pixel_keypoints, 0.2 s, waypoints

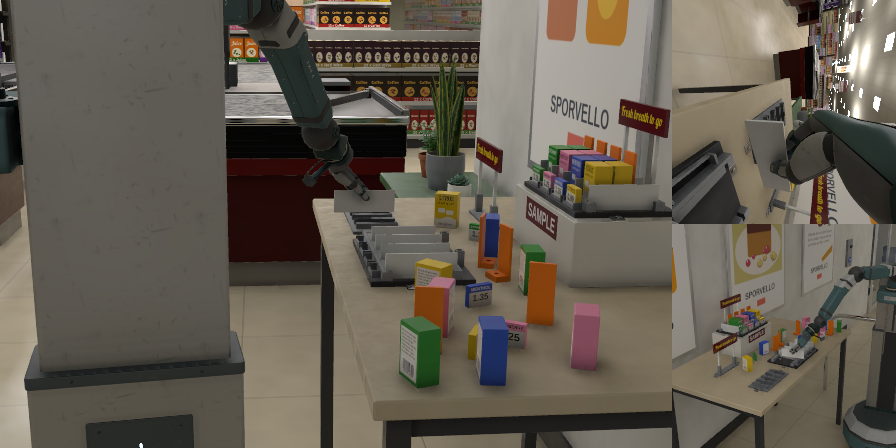R 60 -66 1919, 63 68 36, -25 -27 93, 0, tips 15 38 124, 21 52 126, 4 54 125. Base. Camera 1348, 1 -97 -24

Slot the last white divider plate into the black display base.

R492398500527456501525454498t501507498i500495498m500498499
